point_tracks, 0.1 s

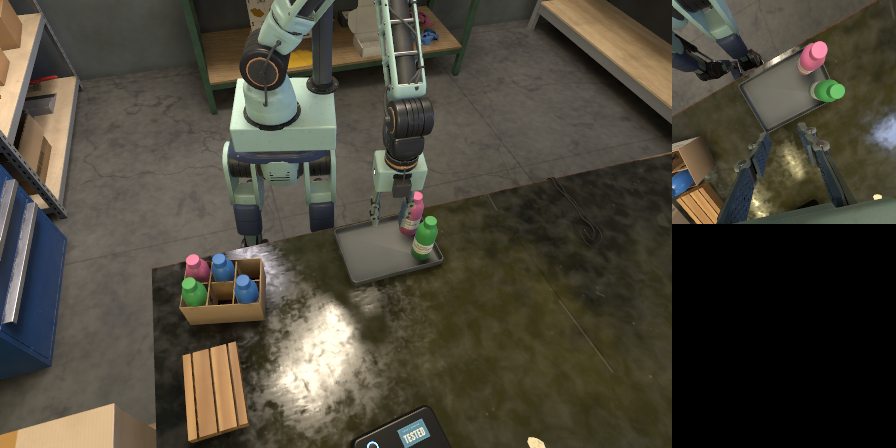R 121 -14 919, -2 60 80, 100 -4 6, 48. Base. Camera 1747, 2 -60 -80
0: (395.5, 180.8, 0.823)
1: (373.3, 217.5, 0.917)
2: (403.0, 216.2, 0.921)
base: (0.000, 0.000, 0.000)

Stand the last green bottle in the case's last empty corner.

0: (417.3, 176.5, 0.840)
1: (393.6, 213.0, 0.935)
2: (422.8, 211.6, 0.938)
